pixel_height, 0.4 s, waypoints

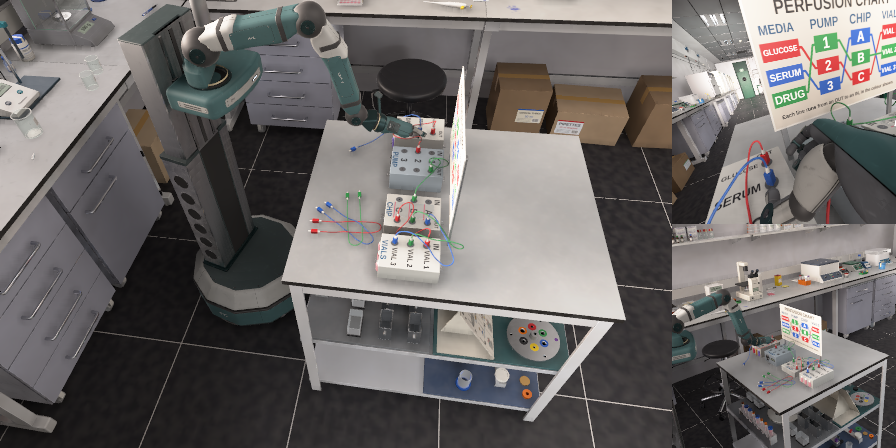R 236 1072 1343, 64 57 52, 67 -7 -74, 35, tips 16 13 111, 15 81 112, 6 43 75. Base. Camera 1173, -4 76 65, 100 5 0

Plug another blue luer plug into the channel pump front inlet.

R398122153499505504501t500499500i500500500m500500500 B500500500
